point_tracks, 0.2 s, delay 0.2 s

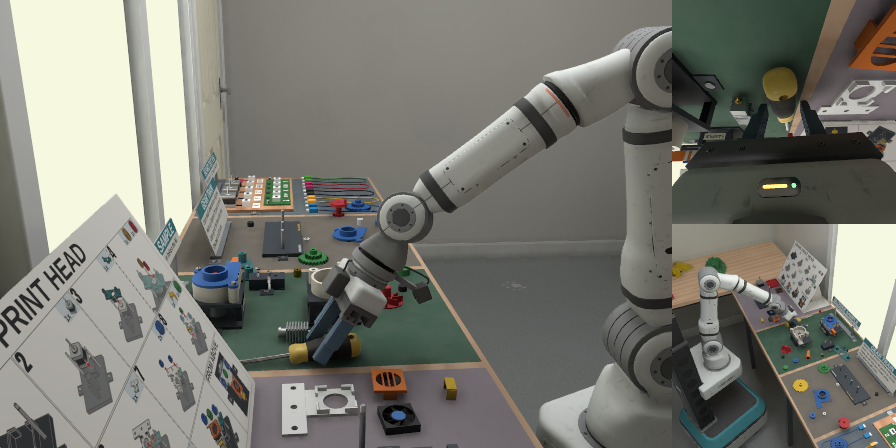R -24 176 818, -55 82 15, 21 31 -93, 46. Camera 1244, 1 -95 -31
0: (363.9, 276.8, 0.800)
1: (314.3, 332.3, 0.849)
2: (322.7, 355.2, 0.788)

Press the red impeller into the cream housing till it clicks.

0: (371.5, 231.4, 0.791)
1: (322.5, 288.9, 0.845)
2: (329.6, 309.6, 0.784)
